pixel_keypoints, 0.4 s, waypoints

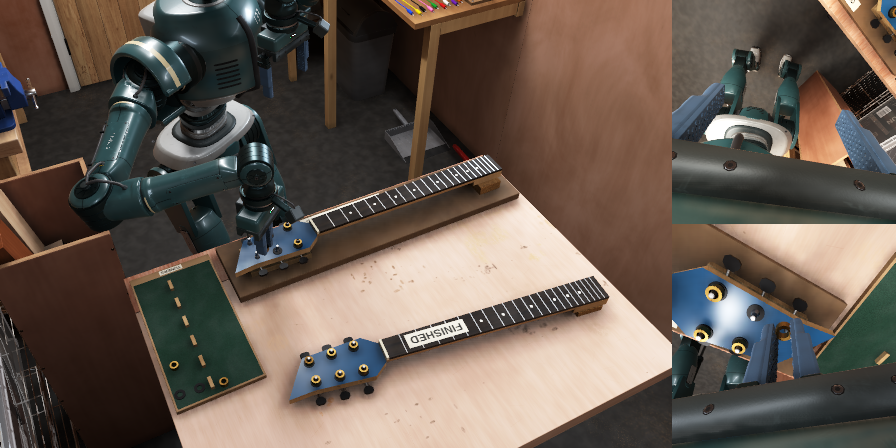R -142 41 1316, 0 70 72, -38 66 -65, 14. L -106 -307 1398, 0 70 72, -55 60 -58, 110. Base. Camera 2036, 0 -70 -72

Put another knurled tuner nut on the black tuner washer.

R436455517443513515437527518 L446204500 B500500500
